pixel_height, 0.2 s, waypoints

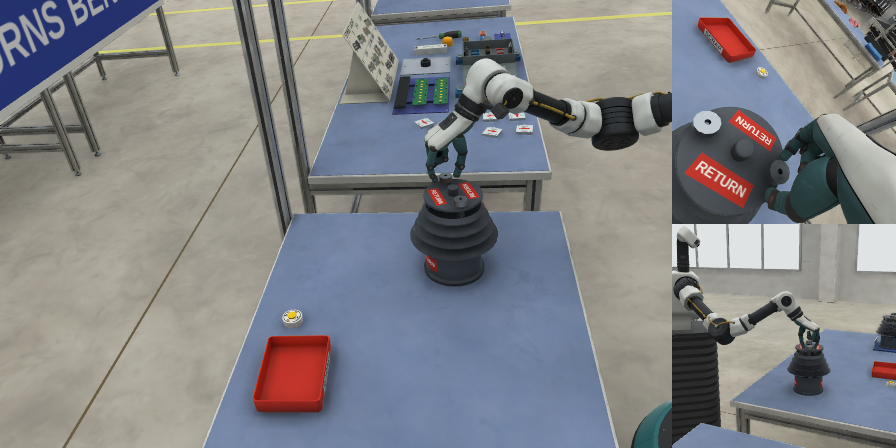R 163 698 1192, 1 100 0, -98 1 -21, 22, tips 15 22 124, 15 72 126, 7 44 65, -10 41 57, -22 41 52. Base. Camera 923, -7 56 83, 99 12 0

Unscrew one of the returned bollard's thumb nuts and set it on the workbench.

R445174224500555500502t500498500i500502500m500500506r500499505l501497505 B500500500
